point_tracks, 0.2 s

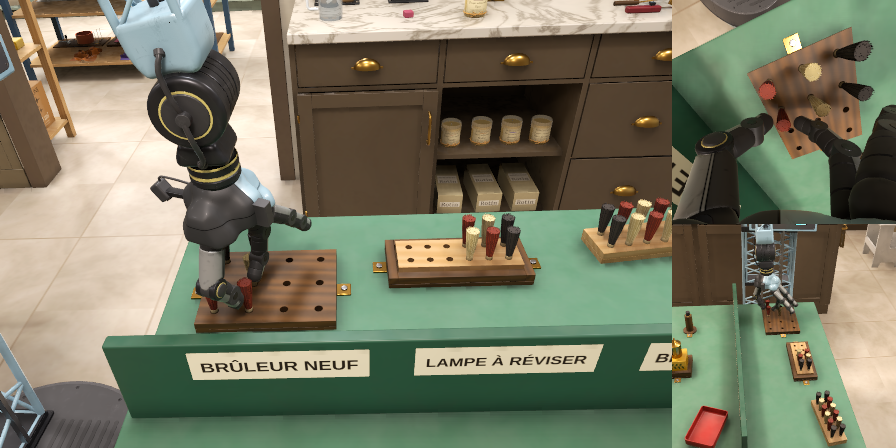R -127 78 750, 7 76 64, 42 -61 67, 27, tips 0 -27 176, 30 123 158, 0 24 178, -30 125 157. Base. Camera 574, -4 -81 -59
0: (225.3, 212.0, 0.673)
1: (233.6, 291.5, 0.734)
2: (252.0, 268.1, 0.766)
3: (0.000, -0.027, 0.176)
4: (0.030, 0.123, 0.158)
5: (0.000, 0.024, 0.178)
6: (-0.030, 0.125, 0.157)
base: (0.000, 0.000, 0.000)

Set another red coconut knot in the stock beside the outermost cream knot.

0: (225.4, 212.0, 0.673)
1: (235.5, 289.3, 0.737)
2: (250.5, 270.2, 0.764)
3: (0.000, -0.022, 0.176)
4: (0.030, 0.126, 0.157)
5: (0.000, 0.019, 0.178)
